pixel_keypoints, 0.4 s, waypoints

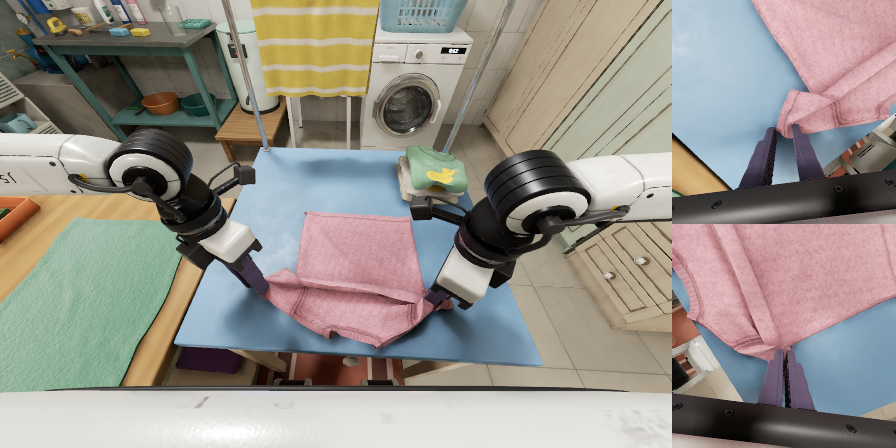R 182 130 413, 0 61 79, 61 -63 49, 5. L -154 113 426, 16 68 72, 85 27 -44, 24. Base. Head 0 52. Camera 1227, 0 -61 -79

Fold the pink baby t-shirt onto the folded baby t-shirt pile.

R631550478594615468605584497 L386523476427589486408574487 B500500500
